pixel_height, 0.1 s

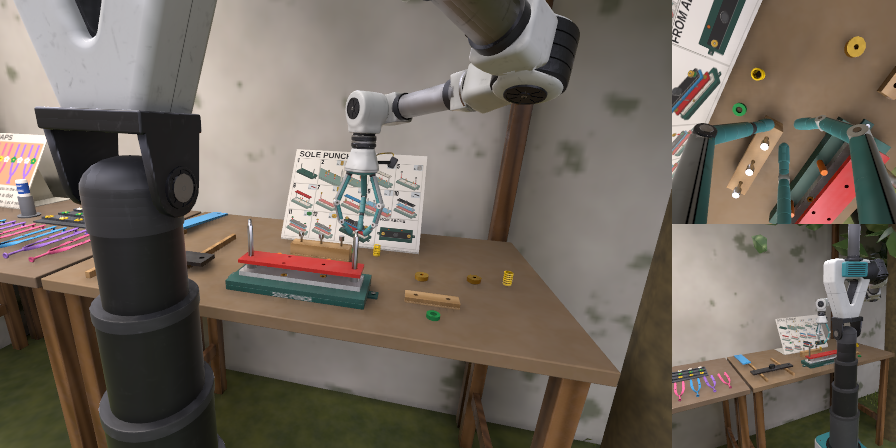R 67 256 809, 0 100 -1, -23 -1 -97, 31, tips 0 -22 199, 19 11 198, -19 11 198. Base. Camera 351, 1 29 96, 100 -4 0

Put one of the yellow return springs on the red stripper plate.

R373229080501500500490t500506498i493496498m507496498 B500500500
